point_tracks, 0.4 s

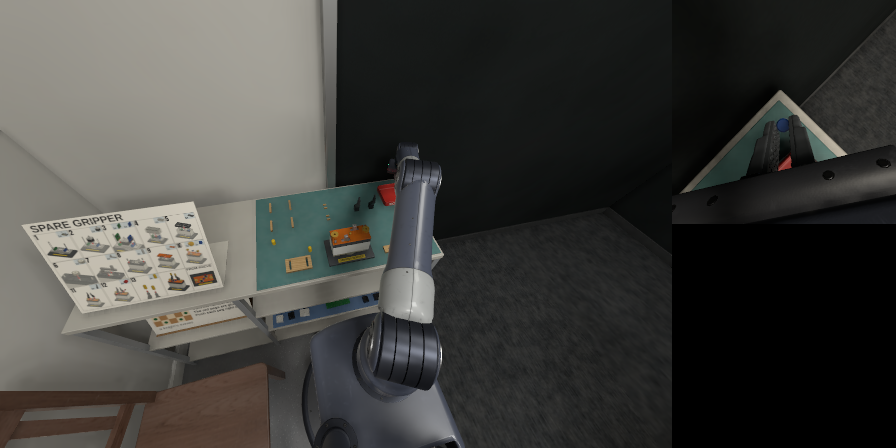R 292 -217 1050, 13 23 97, 95 24 -18, 14. Base. Head -13 52. Camera 733, 1 -62 -79
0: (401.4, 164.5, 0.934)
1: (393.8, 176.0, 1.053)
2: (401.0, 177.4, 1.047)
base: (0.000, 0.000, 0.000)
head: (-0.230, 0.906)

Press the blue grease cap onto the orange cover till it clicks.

0: (397.4, 162.5, 0.863)
1: (391.6, 175.6, 0.981)
2: (396.1, 176.6, 0.977)
